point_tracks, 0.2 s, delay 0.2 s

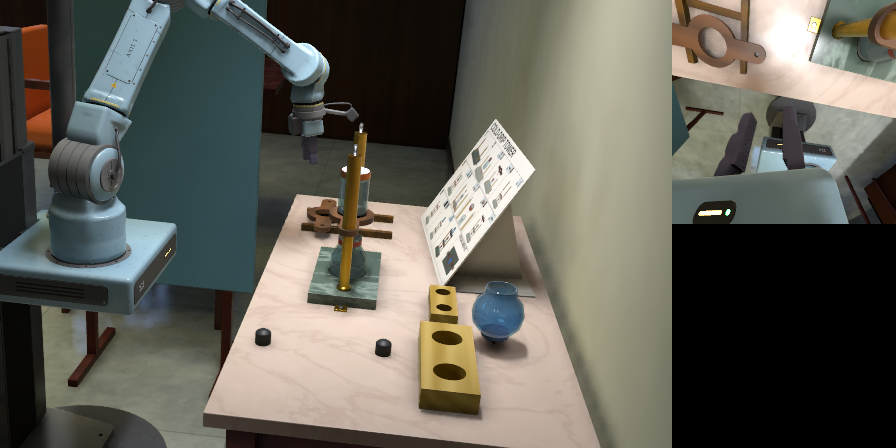R -50 -142 1826, 7 94 33, 35 29 -89, 33. Camera 702, 7 -94 -35
0: (307.1, 101.3, 1.786)
1: (307.7, 154.1, 1.849)
2: (315.7, 159.5, 1.803)

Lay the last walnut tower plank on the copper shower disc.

0: (329.3, 126.7, 1.873)
1: (321.4, 175.8, 1.936)
2: (333.5, 182.2, 1.894)
